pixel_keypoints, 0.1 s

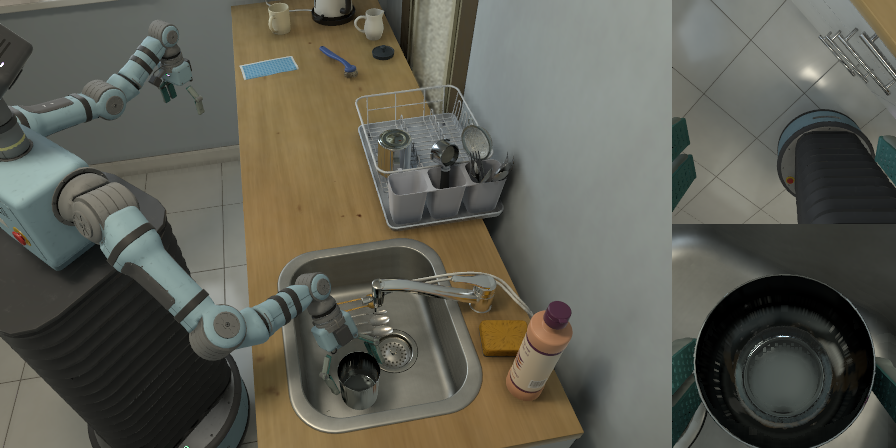R 47 337 1186, 42 87 24, -78 48 -40, 110. L -448 -351 1580, 4 67 74, 81 41 -42, 120. Camera 1189, -5 -67 -74

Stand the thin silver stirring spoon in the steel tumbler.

R492640498535681500491732498 L339270500
